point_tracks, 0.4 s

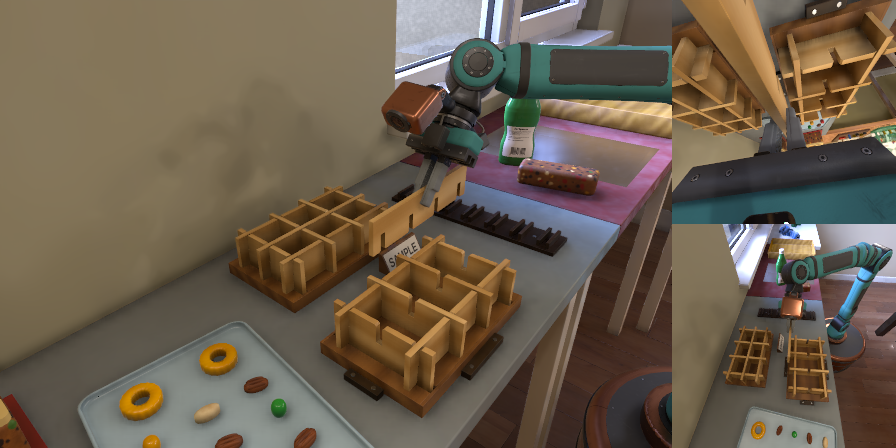R 142 -44 814, -37 93 3, 74 31 -60, 8. Camera 1488, -4 -87 -50
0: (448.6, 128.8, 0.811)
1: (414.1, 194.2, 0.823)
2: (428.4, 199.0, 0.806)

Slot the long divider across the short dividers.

0: (458.4, 157.5, 0.717)
1: (421.5, 231.7, 0.725)
2: (433.2, 236.2, 0.713)
